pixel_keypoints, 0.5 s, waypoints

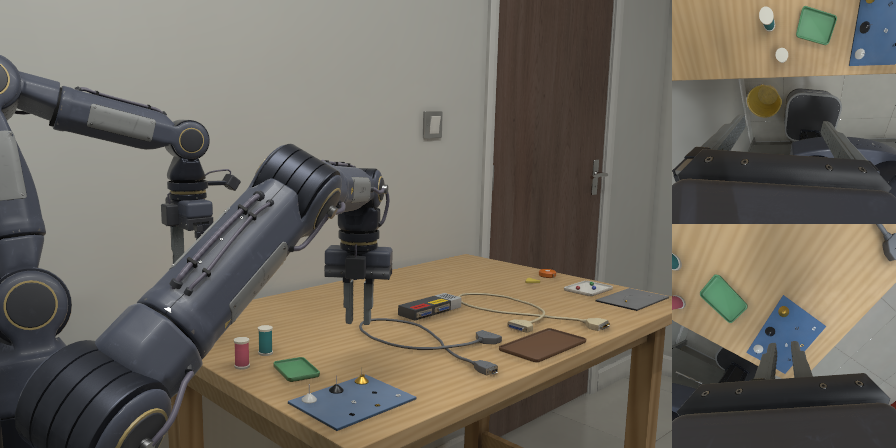R 39 160 1154, 0 99 17, 98 3 -18, 20. L -259 74 1188, 0 99 17, 55 14 -82, 110. Camera 1291, 0 -99 -17

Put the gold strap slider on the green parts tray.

R525599537514696531536694543 L352461500
